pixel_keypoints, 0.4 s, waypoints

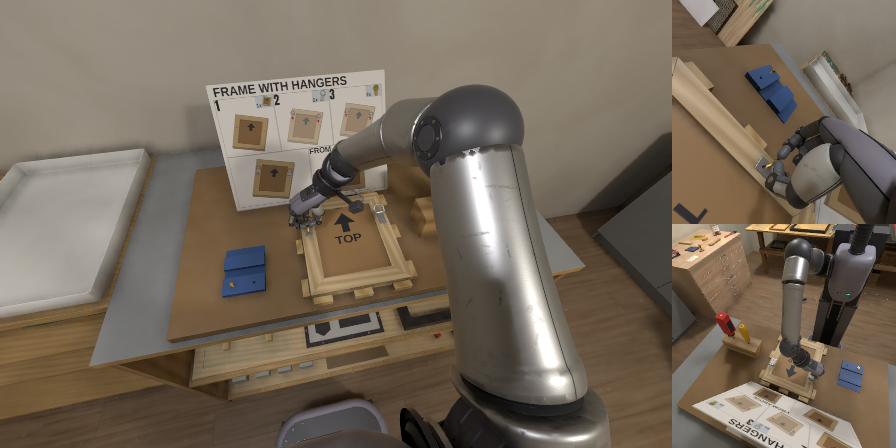R -69 7 640, -1 63 78, -98 16 -14, 0, tips 15 29 91, 16 46 92, 5 36 58, -8 34 51. Base. Head -12 52. Camera 577, 0 -62 -79

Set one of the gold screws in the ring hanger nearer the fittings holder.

R467448509476504504465506502t501504499i501497499m500500500r500500501 B500500500
